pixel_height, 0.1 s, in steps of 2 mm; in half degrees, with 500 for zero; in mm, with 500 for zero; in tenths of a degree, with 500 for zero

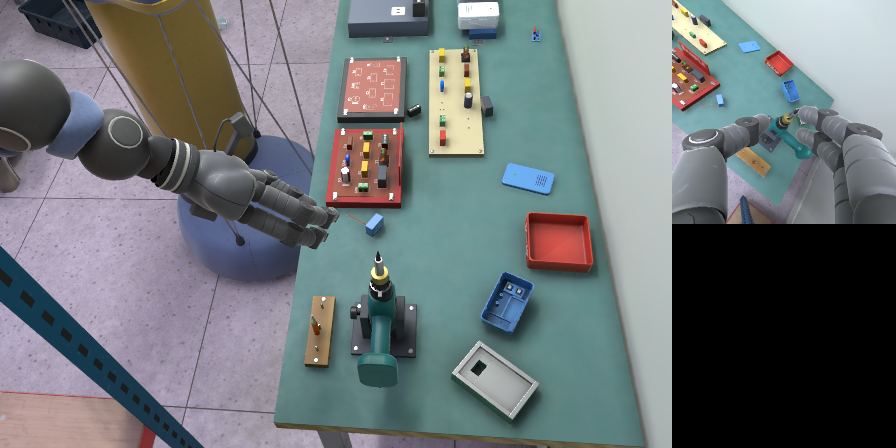R -97 616 473, 72 69 11, 43 -32 -84, 34, tips 0 -29 177, 15 27 178, -15 27 178. Base. Camera 1712, -8 80 59, 99 10 0

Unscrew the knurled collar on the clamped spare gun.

R314214548496496510499t500500500i500500500m500500500 B500500500
